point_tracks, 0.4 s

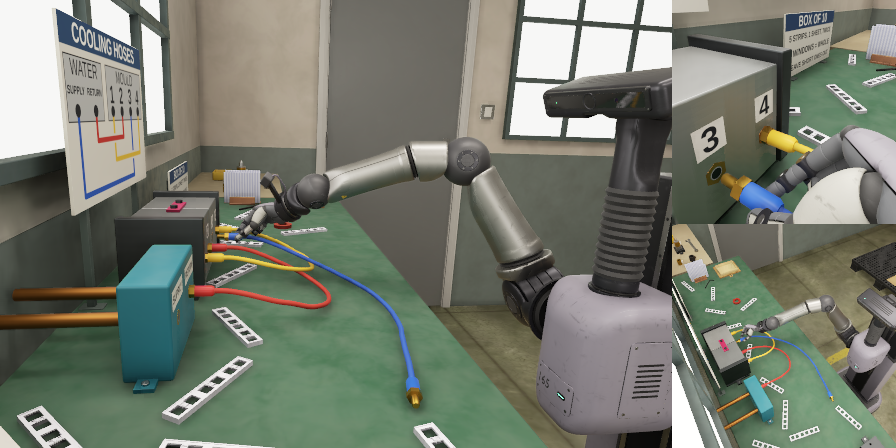R -208 25 987, -72 69 -7, -33 -24 91, 5, tips 15 25 104, 13 49 105, 5 38 52, -9 36 47. Base. Camera 1184, 4 -97 -23
0: (278.7, 195.9, 0.996)
1: (238.8, 236.0, 0.976)
2: (237.1, 232.9, 0.999)
3: (0.015, 0.025, 0.104)
4: (0.013, 0.049, 0.105)
5: (0.005, 0.038, 0.052)
6: (-0.009, 0.036, 0.047)
base: (0.000, 0.000, 0.000)

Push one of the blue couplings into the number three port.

0: (274.8, 195.5, 0.998)
1: (235.5, 236.0, 0.979)
2: (234.1, 233.5, 0.998)
3: (0.016, 0.039, 0.100)
4: (0.015, 0.035, 0.100)
